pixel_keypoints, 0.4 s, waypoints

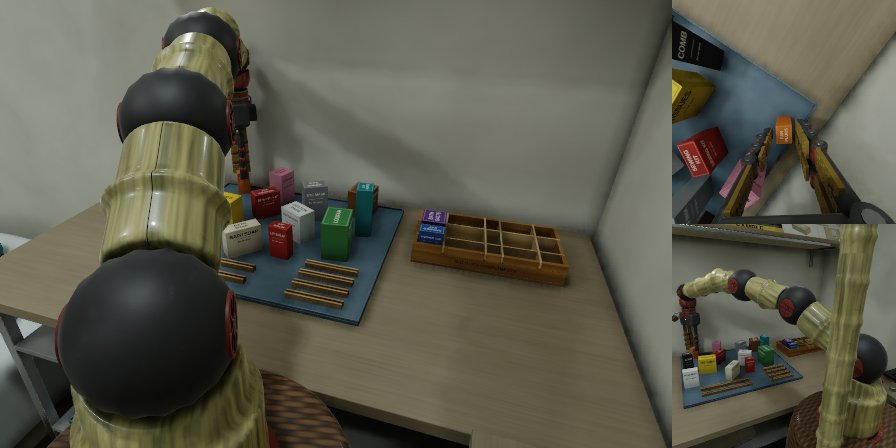R -247 -147 1157, -1 88 48, -30 -46 84, 37. Base. Camera 515, 1 -87 -49

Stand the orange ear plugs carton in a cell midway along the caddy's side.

R402352502408424502405413502 B500500500
